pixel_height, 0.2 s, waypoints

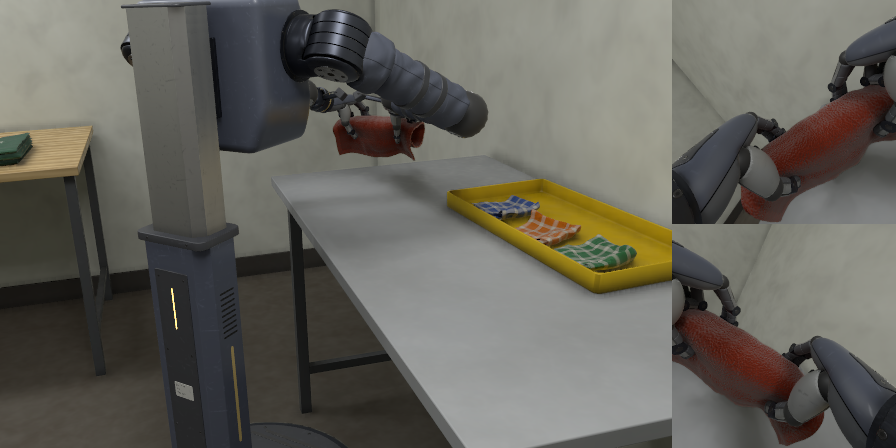R 165 376 1899, 4 86 50, 35 -48 80, 44, tips 17 13 125, 24 73 126, 7 71 125, -10 43 56, -22 42 51. L 54 376 1964, 41 87 28, -53 47 -70, 44, tips 14 -16 125, 24 -76 125, 7 -74 125, -10 -43 56, -22 -42 51. Base. Camera 530, -1 32 95, 100 4 0

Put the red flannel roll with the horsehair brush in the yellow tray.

R401130154500500500485t500526495i499489498m499489496r500500500l500500500 L359126155500500500485t502475495i499512498m499510497r500500500l501501501 B501500485
